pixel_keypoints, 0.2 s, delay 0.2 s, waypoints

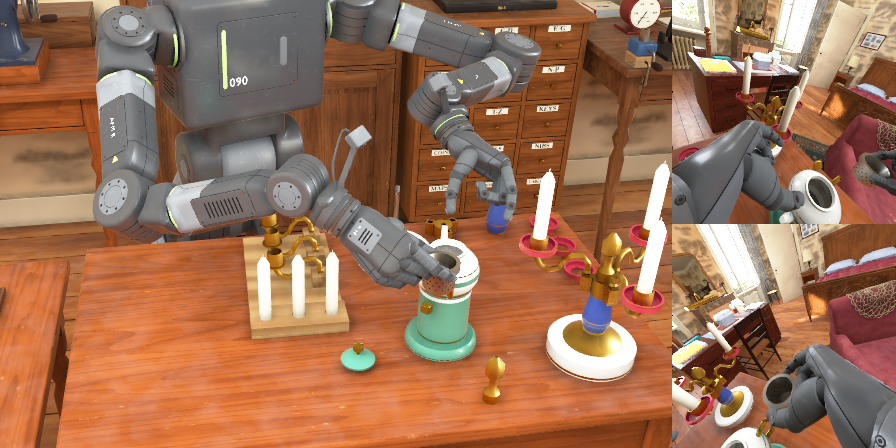R 141 55 1161, 76 36 54, 35 47 -81, 33, tips 15 13 124, 14 77 125, 6 44 63, -10 42 57, -22 41 51. L 224 -23 1308, -20 92 -35, -97 -13 22, 49, tips 15 -3 125, 15 -91 126, 6 -44 74, -10 -40 66, -22 -39 60. Camera 856, 1 -86 -51

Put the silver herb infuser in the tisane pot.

R544463518599500514612519525t501519497i502482497m500500499r499501499l501499500 L669371525641467524687473527t500501500i500500500m500500500r500500499l500500500
